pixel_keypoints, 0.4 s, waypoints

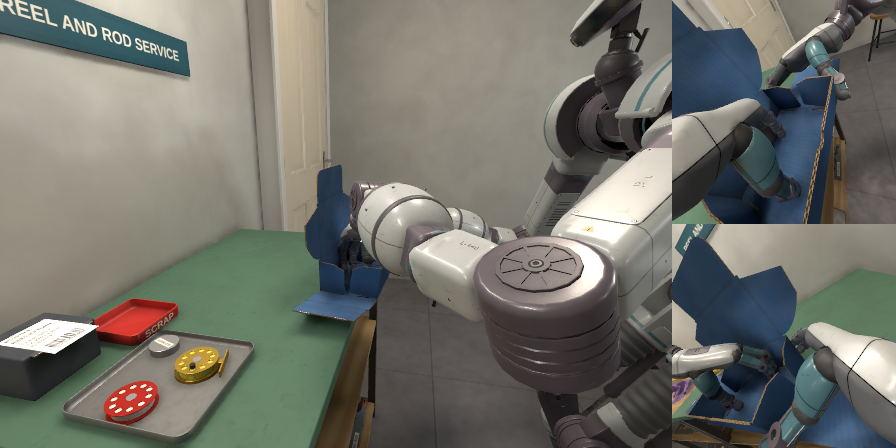R 97 84 1002, -31 61 -73, -94 -8 33, 119, tips 22 -30 142, 30 146 143, 6 145 145. L 59 131 907, 1 96 27, 36 25 -90, 84, tips 21 -7 153, 30 -110 155, 6 -112 154. Base. Camera 1211, -1 -96 -27

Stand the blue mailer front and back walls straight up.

R539505501553546501507538503t500515506i499489505m500496500 L521520504530596499513571507t500501500i500500501m500501501
